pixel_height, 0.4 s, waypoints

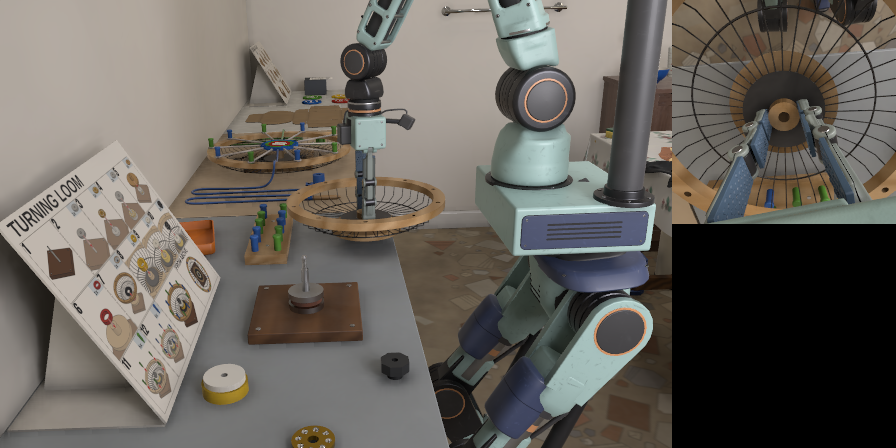R 45 402 1221, -1 100 -1, 20 -1 -98, 34. Base. Camera 487, -1 34 94, 100 3 0

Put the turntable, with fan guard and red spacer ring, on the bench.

R368216054501500500490 B500500500
